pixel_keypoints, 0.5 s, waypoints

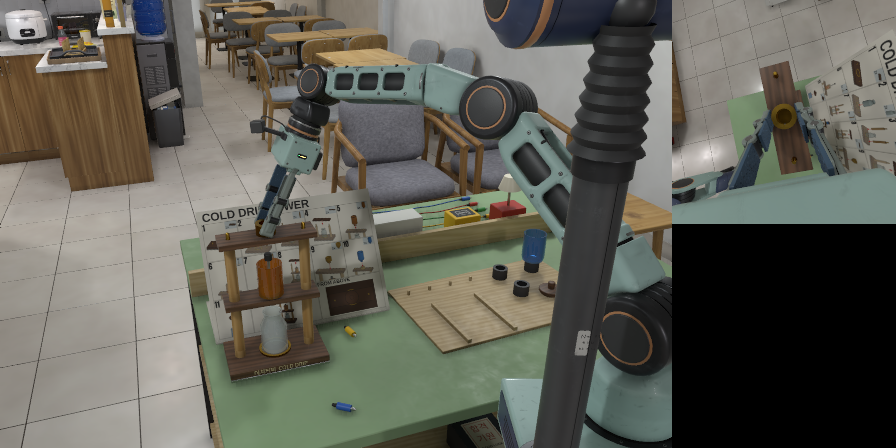R -136 -7 1179, -39 89 26, -32 -39 86, 39. Base. Camera 805, -2 -91 -41

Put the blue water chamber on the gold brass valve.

R453410500435506490426482509 B500500500
